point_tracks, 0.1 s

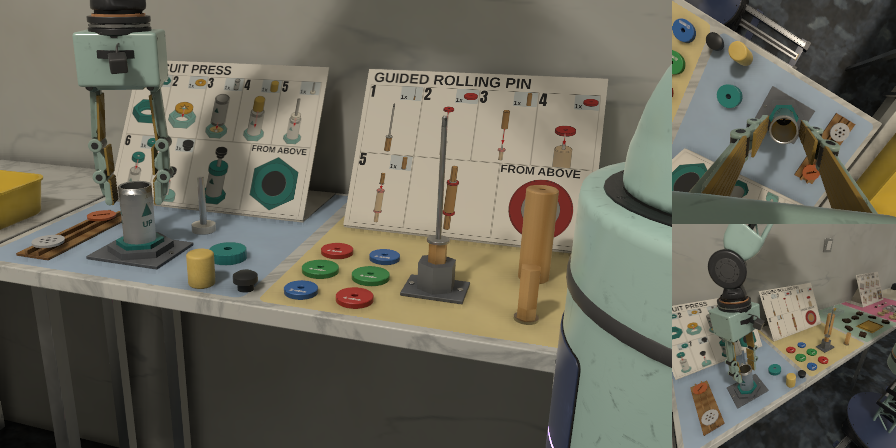R -319 -58 1094, -1 94 33, -100 1 -6, 62. Base. Camera 419, 0 -94 -33
0: (126.8, 111.0, 1.054)
1: (160.1, 186.2, 1.096)
2: (107.6, 186.8, 1.091)
base: (0.000, 0.000, 0.000)

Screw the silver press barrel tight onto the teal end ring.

0: (126.9, 110.9, 1.054)
1: (160.3, 183.5, 1.110)
2: (106.9, 189.2, 1.078)
